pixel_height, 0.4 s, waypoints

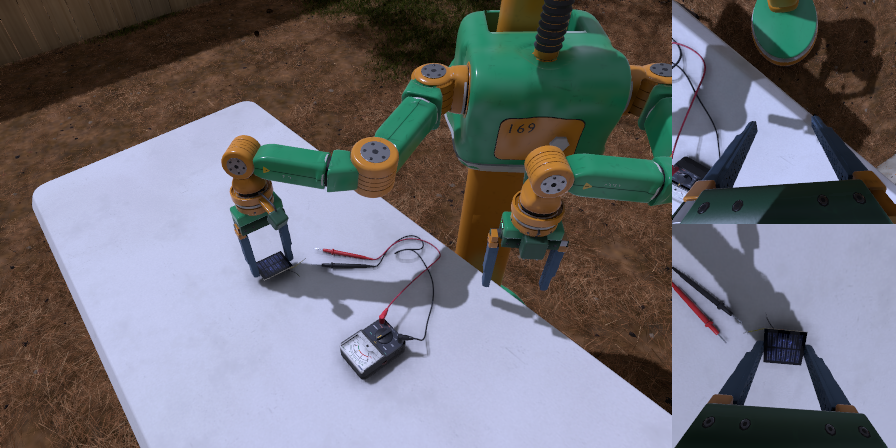R -163 663 585, 5 100 -8, -85 0 -52, 58. L 254 640 500, 0 100 0, 99 0 -13, 80. Camera 693, -5 70 71, 100 7 0

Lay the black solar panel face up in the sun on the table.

R258247035500500500495 L514280053500553500500
